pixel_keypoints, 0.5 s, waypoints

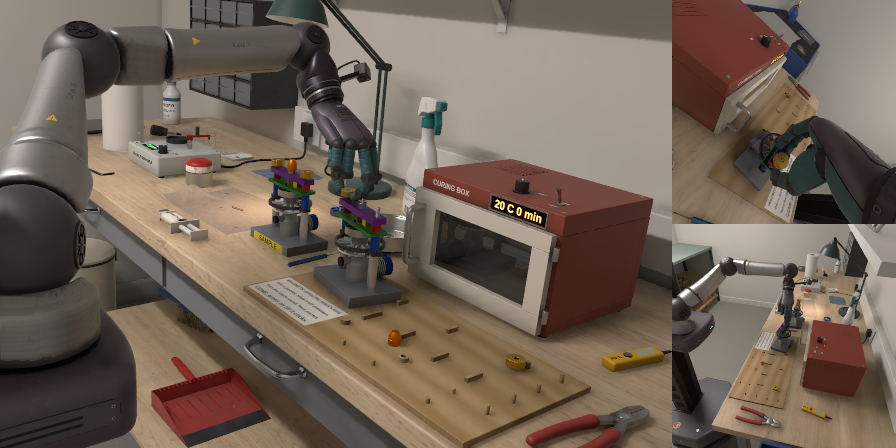R 22 -56 1128, -7 95 31, 64 28 -71, 31, tips 15 24 125, 24 70 126, 7 69 125, -10 40 66, -21 40 59. Base. Camera 456, 7 -95 -31

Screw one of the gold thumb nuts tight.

R518333499497446477527446520t500499500i500500500m500499500r500500500l499500500
